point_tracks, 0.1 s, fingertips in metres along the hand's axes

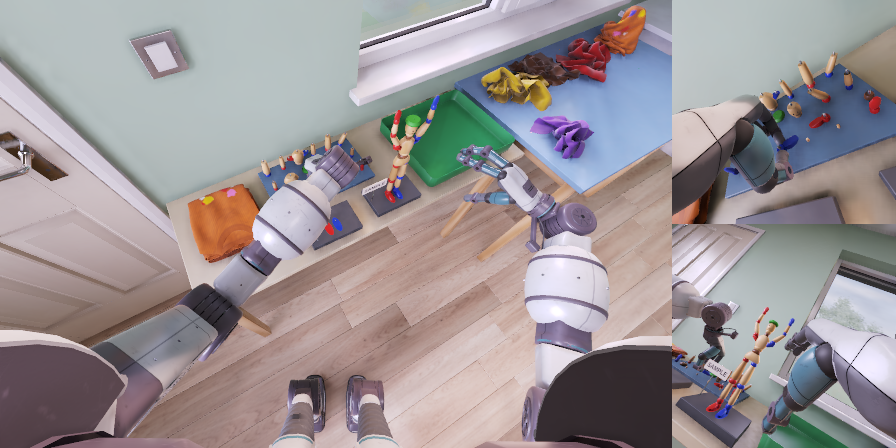R 358 -124 751, -66 -26 71, -38 -70 -60, 119, tips 21 -14 152, 30 130 154, 6 130 154. L -48 -125 919, -1 48 88, 58 72 -38, 2, tips 24 -41 132, 27 -73 135, 9 -55 81. Base. Camera 1504, 0 -47 -88
0: (516.1, 184.2, 0.666)
1: (468.6, 196.8, 0.793)
2: (464.2, 155.6, 0.709)
3 thumb: (0.021, -0.014, 0.152)
4 index: (0.030, 0.130, 0.154)
5 middle: (0.006, 0.130, 0.154)
10: (318.9, 161.1, 0.813)
11: (322.4, 187.7, 0.914)
12: (318.7, 183.2, 0.923)
13 thumb: (0.024, -0.041, 0.132)
14 index: (0.027, -0.073, 0.135)
15 middle: (0.009, -0.055, 0.081)
base: (0.000, 0.000, 0.000)

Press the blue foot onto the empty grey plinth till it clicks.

0: (516.0, 184.2, 0.666)
1: (468.6, 196.7, 0.793)
2: (464.0, 155.5, 0.709)
5 middle: (0.006, 0.130, 0.155)
10: (318.9, 164.1, 0.806)
11: (322.1, 190.4, 0.908)
12: (319.5, 186.0, 0.916)
13 thumb: (0.024, -0.043, 0.132)
14 index: (0.027, -0.071, 0.134)
